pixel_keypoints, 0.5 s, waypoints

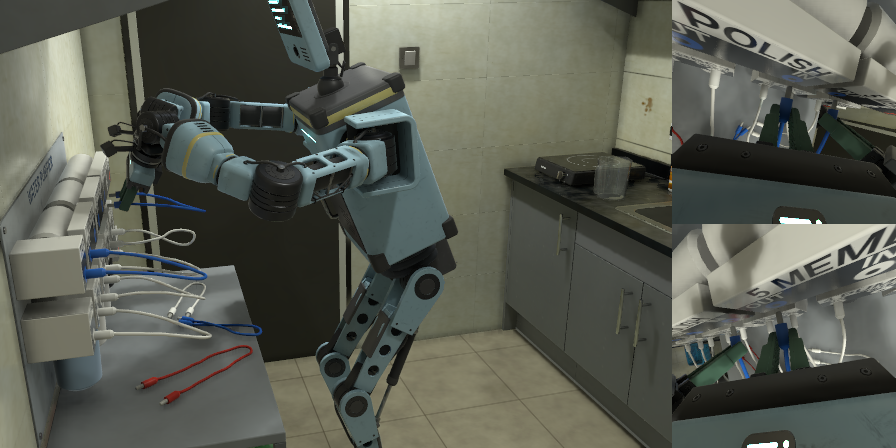R -501 -72 1636, -36 93 -12, -23 4 97, 14. L -476 -49 1554, -48 75 45, -24 -61 76, 14. Base. Camera 1532, -1 -95 -31

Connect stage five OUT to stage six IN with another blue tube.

R302387497282454501283456493 L301404498283463495283471502 B499499500
